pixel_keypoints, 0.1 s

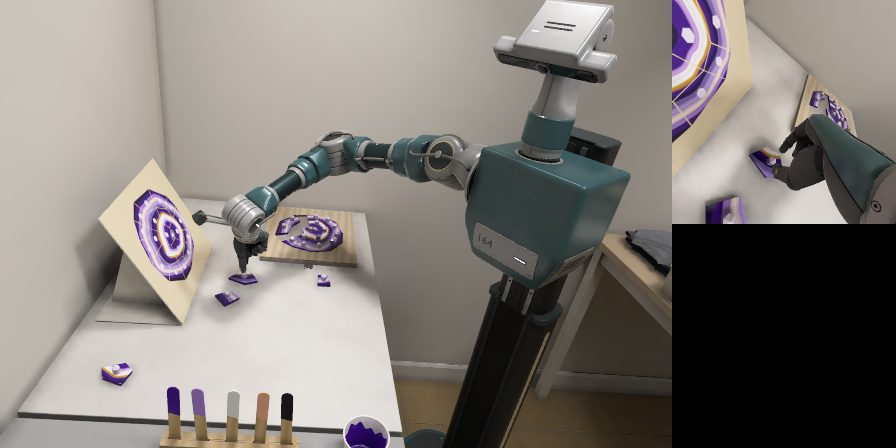R -235 102 1172, -10 88 47, 1 -47 88, 8, tips 15 30 124, 15 64 125, 7 43 74, -10 40 66, -22 39 59. Base. Camera 1512, 10 -88 -47

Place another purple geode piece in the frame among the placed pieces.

R409502504407565506409558500t500500500i500499500m500500499r500500500l500500500 B500500500
